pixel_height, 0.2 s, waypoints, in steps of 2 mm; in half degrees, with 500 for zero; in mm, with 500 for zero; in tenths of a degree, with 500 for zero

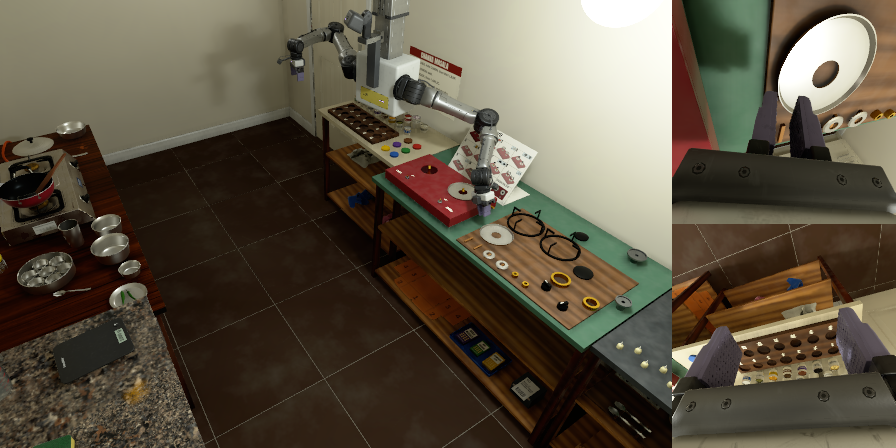R -237 1027 2658, 0 100 0, -41 0 91, 94. L 673 1297 1674, 20 93 -31, 47 -37 -80, 16. Base. Camera 2165, -1 63 78, 100 1 0

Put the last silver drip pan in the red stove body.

R296075569 L483213431499499500500 B500500500
